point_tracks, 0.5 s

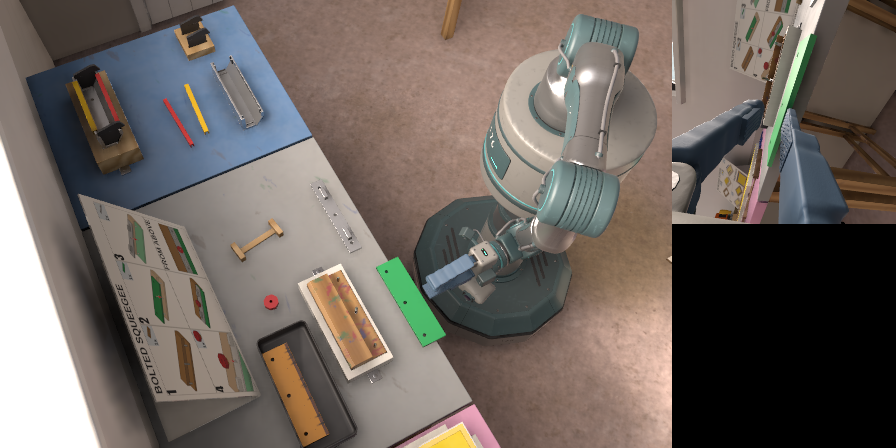R 202 139 1345, -89 44 -15, 6 43 90, 26. Base. Camera 2111, 1 -47 -88
0: (477.7, 263.1, 1.363)
1: (430.6, 284.5, 1.324)
2: (429.0, 291.9, 1.366)
base: (0.000, 0.000, 0.000)

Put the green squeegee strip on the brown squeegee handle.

0: (465.5, 269.9, 1.370)
1: (418.4, 291.6, 1.331)
2: (417.2, 298.7, 1.373)
